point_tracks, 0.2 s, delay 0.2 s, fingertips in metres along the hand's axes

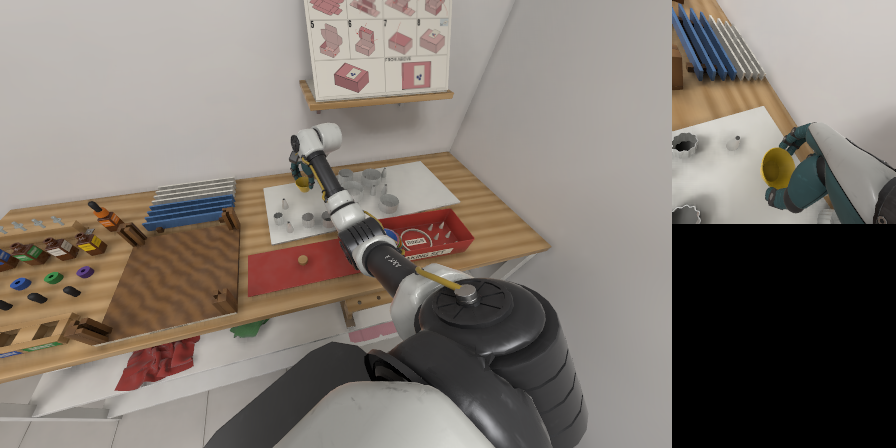R -113 -155 803, -2 67 75, -70 -54 47, 56, tips 16 11 125, 24 83 126, 6 82 125, -10 42 58, -22 41 52. Base. Camera 608, 2 -66 -75
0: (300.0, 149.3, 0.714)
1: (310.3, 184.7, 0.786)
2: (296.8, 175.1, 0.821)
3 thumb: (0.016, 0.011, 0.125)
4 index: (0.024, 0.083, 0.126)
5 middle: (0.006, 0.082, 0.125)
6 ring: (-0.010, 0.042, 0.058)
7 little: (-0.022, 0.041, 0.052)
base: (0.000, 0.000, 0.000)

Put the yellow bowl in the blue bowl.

0: (299.9, 149.3, 0.713)
1: (308.8, 183.7, 0.789)
2: (297.9, 176.0, 0.817)
3 thumb: (0.016, 0.019, 0.124)
4 index: (0.023, 0.080, 0.126)
5 middle: (0.006, 0.078, 0.125)
6 ring: (-0.011, 0.041, 0.058)
7 little: (-0.021, 0.041, 0.052)
base: (-0.004, 0.042, -0.209)
